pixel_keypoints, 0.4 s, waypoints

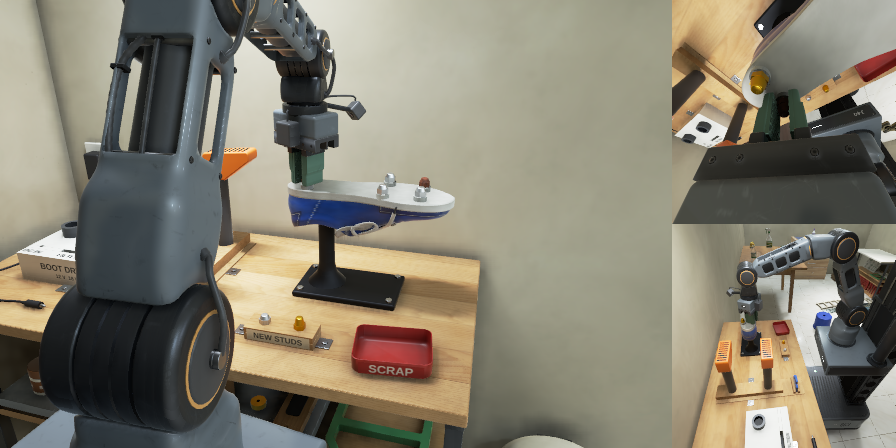R -47 -79 840, 1 92 38, 73 26 -64, 15. Base. Camera 1203, -1 -92 -39

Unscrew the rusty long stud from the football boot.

R468315501460422505481431494 B500500500
